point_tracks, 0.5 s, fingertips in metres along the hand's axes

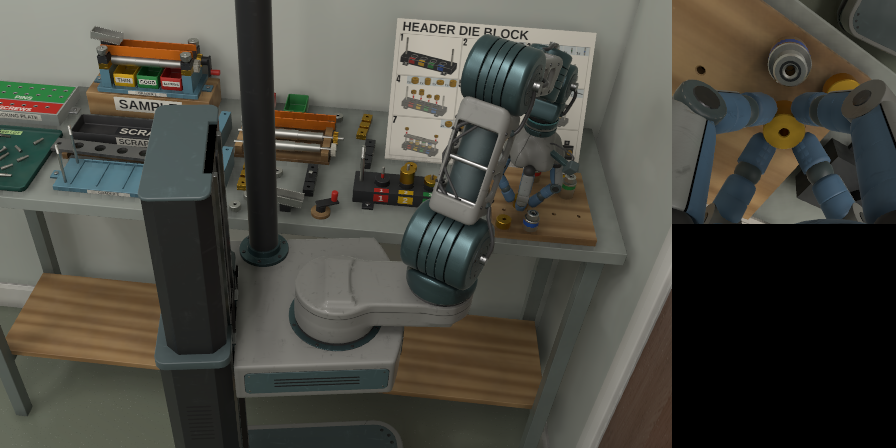R 367 -53 1461, -3 76 65, -95 -22 21, 23, tips 0 -20 157, 21 0 157, 0 22 157, -22 0 157. Base. Camera 963, 3 -76 -65
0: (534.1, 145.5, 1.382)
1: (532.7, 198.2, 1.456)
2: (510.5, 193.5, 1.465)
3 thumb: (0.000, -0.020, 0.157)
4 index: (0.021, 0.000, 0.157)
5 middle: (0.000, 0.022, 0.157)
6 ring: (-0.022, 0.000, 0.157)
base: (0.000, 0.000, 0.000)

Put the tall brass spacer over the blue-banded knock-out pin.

0: (526.0, 96.5, 1.332)
1: (521.1, 153.3, 1.406)
2: (506.2, 149.2, 1.415)
3 thumb: (0.000, -0.010, 0.152)
4 index: (0.004, 0.000, 0.149)
5 middle: (0.000, 0.005, 0.148)
6 ring: (-0.007, 0.000, 0.149)
